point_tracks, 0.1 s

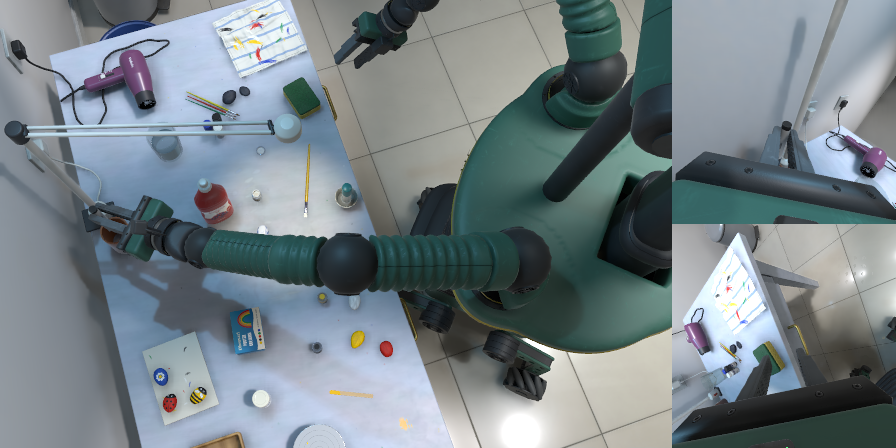R 30 -374 1558, -55 32 77, 83 6 56, 43. L -458 -19 1332, -87 -24 44, 38 -88 28, 14. Base. Camera 1573, 0 -30 -95
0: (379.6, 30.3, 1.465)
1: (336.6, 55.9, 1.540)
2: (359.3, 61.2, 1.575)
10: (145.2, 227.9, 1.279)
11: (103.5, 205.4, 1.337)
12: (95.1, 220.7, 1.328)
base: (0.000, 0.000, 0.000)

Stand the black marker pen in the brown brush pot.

0: (379.5, 30.3, 1.465)
1: (336.6, 55.9, 1.540)
2: (359.2, 61.2, 1.575)
10: (146.6, 229.6, 1.290)
11: (104.6, 208.2, 1.347)
12: (97.4, 221.4, 1.339)
